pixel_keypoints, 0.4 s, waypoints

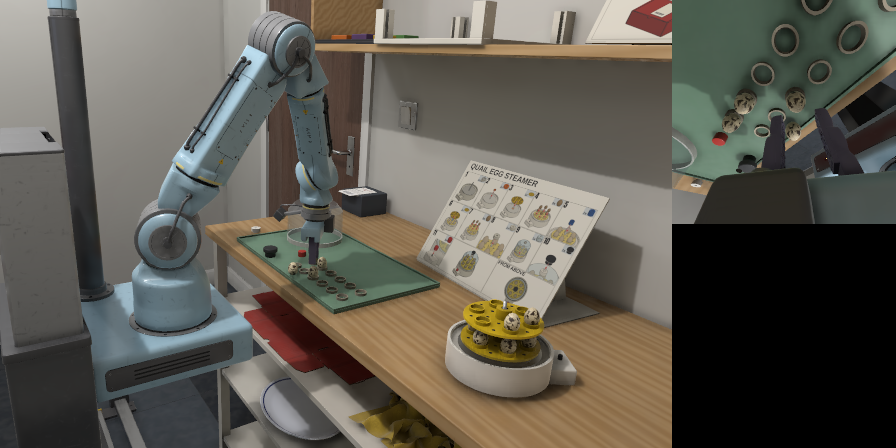R -50 70 1281, -4 95 30, -12 29 -95, 32. Base. Camera 514, 4 -95 -30

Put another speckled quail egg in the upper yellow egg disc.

R479489507 B500500500
